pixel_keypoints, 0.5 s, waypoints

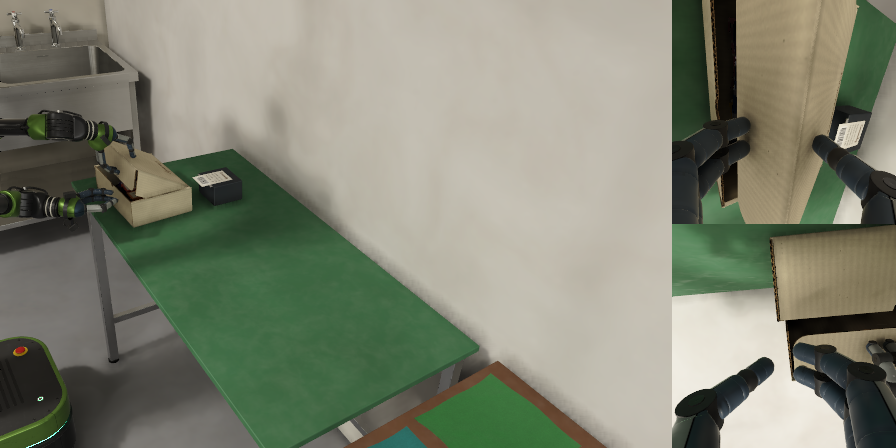R -682 -77 1838, 76 -22 61, -64 -44 63, 17, tips 0 -18 145, 12 17 147, -12 16 147. L -683 -202 1959, 33 58 74, 70 -68 22, 55, tips 0 34 145, 12 -38 146, -12 -38 146. Base. Camera 1071, 9 -85 -52

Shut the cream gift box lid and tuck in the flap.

R235473500278465499273456502t500499500i500500500m500500500 L264372501295399500281419503t500498500i500501500m500501501 B500500500
